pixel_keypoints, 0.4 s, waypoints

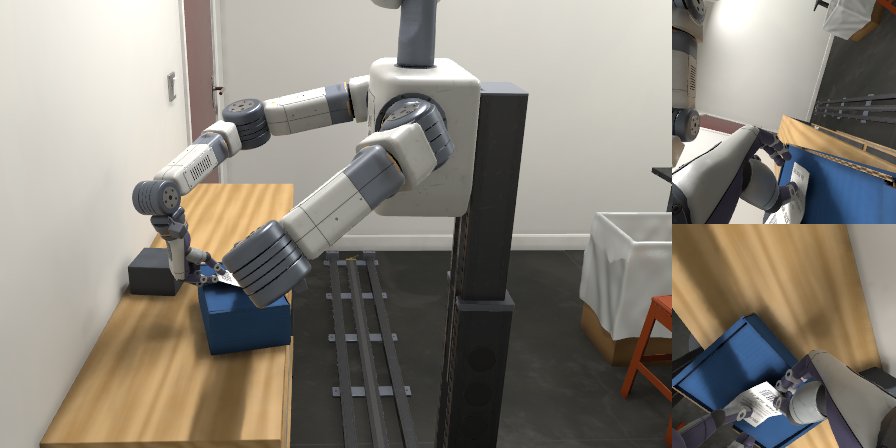R -253 109 1430, 74 33 58, -49 86 13, 0, tips 15 39 124, 24 49 125, 6 49 125, -10 42 56, -22 42 51. L -168 105 1466, -41 53 74, -44 60 -67, 29, tips 14 -25 124, 24 -70 125, 6 -70 125, -10 -40 66, -22 -39 60. Base. Camera 730, 1 -94 -35

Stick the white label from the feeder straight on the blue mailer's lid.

R332551500t503515494i498493498m499494497r500499500l500500500 L437524495411578493424554497t501501500i500501500m500500500r500500500l500500500 B500500500
